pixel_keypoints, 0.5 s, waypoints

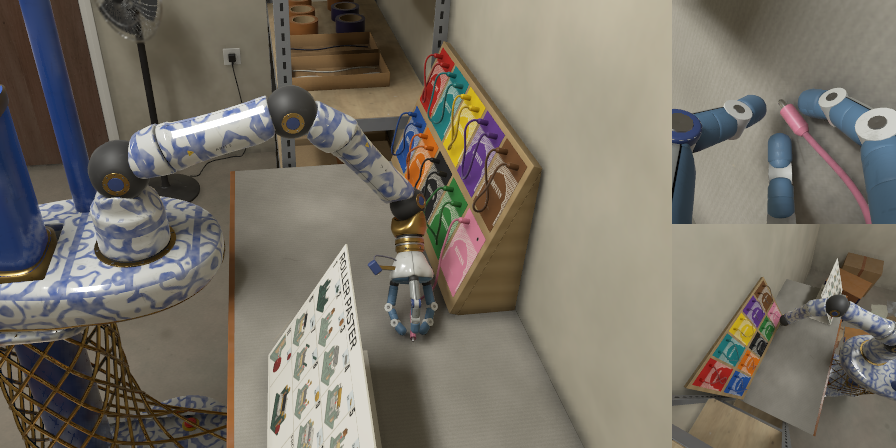R 155 205 1349, 3 98 -20, -1 20 98, 27, tips 0 -22 147, 21 7 149, -18 7 148. Base. Camera 963, -1 -82 -57

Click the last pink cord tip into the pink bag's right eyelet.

R573567503578655505575657501t500503500i496502498m501503498
